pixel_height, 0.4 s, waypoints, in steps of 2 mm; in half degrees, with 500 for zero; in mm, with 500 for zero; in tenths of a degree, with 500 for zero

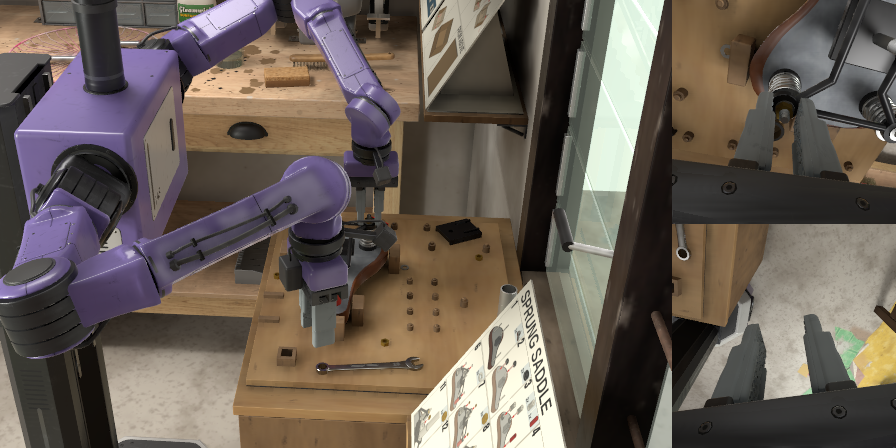R -19 756 954, 0 100 0, 36 0 -93, 34. L 66 872 1425, 0 100 1, -100 0 0, 20. Base. Camera 1793, 0 53 85, 100 -1 0

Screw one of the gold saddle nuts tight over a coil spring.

R316326519 L368215461500383500500 B500500500
